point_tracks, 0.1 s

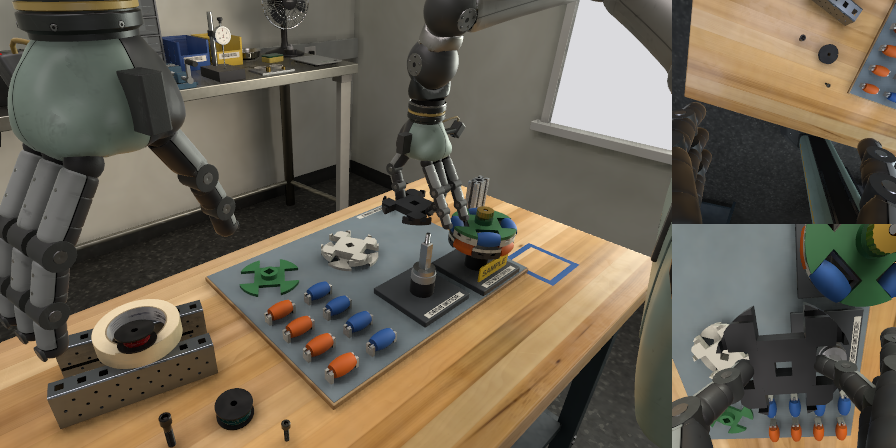R 141 -42 799, -2 87 50, 65 39 -65, 50, tips 0 -35 145, 23 86 142, 0 33 146, -23 86 142. L -135 25 314, 0 87 49, 58 -39 71, 126, tips 0 76 145, 23 -74 147, 0 -74 147, -23 -74 147. Base. Camera 513, 0 -87 -49
0: (422.6, 133.9, 0.739)
1: (399.8, 192.4, 0.822)
2: (430.3, 206.4, 0.776)
3: (0.000, -0.035, 0.145)
4: (0.023, 0.086, 0.142)
5: (0.000, 0.033, 0.146)
6: (-0.023, 0.086, 0.142)
10: (97.5, 81.9, 0.256)
11: (221.0, 218.0, 0.366)
12: (29.8, 314.7, 0.262)
13: (0.000, 0.076, 0.145)
14: (0.023, -0.074, 0.147)
15: (0.000, -0.074, 0.147)
16: (-0.023, -0.074, 0.147)
base: (0.000, 0.000, 0.000)

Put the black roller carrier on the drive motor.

0: (434.0, 137.4, 0.694)
1: (412.6, 200.7, 0.771)
2: (438.5, 212.7, 0.734)
3: (0.000, -0.022, 0.142)
5: (0.000, 0.013, 0.141)
10: (97.9, 82.1, 0.256)
11: (221.3, 218.0, 0.366)
12: (30.4, 314.9, 0.262)
